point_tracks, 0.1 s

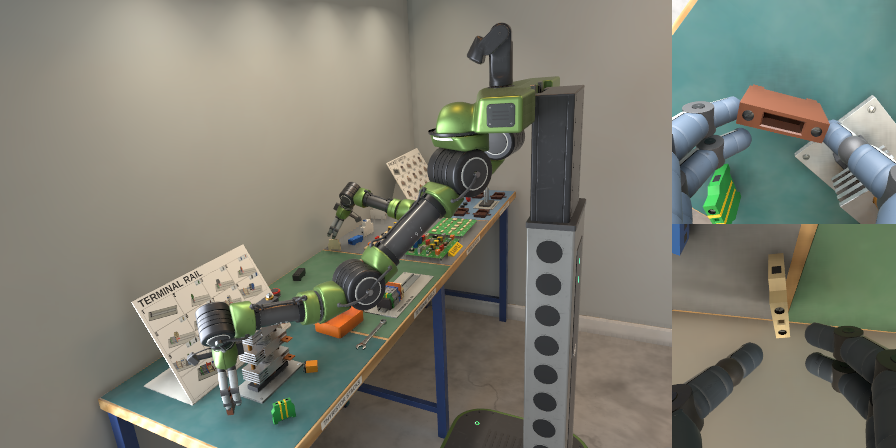R -11 39 2165, -40 83 40, -25 32 -91, 29, tips 0 -24 146, 12 23 147, -12 22 147. L -246 403 1181, 10 95 31, -17 -29 94, 50, tips 0 34 146, 12 -36 147, -12 -30 146. Base. Camera 779, -10 -95 -31
0: (343.5, 208.9, 2.117)
1: (333.8, 230.0, 2.188)
2: (331.0, 233.8, 2.143)
3: (0.000, -0.024, 0.146)
4: (0.012, 0.023, 0.147)
5: (-0.012, 0.022, 0.147)
10: (223.7, 348.0, 1.144)
11: (232.6, 382.8, 1.214)
12: (232.0, 400.7, 1.148)
13: (0.000, 0.034, 0.146)
14: (0.012, -0.036, 0.147)
15: (-0.012, -0.030, 0.146)
base: (0.000, 0.000, 0.000)

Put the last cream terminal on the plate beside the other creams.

0: (344.7, 213.9, 2.124)
1: (335.0, 234.7, 2.195)
2: (332.3, 238.6, 2.150)
5: (-0.012, 0.023, 0.147)
10: (223.8, 347.9, 1.144)
11: (232.6, 384.7, 1.207)
12: (232.1, 398.5, 1.156)
13: (0.000, 0.027, 0.145)
14: (0.012, -0.025, 0.145)
15: (-0.012, -0.027, 0.146)
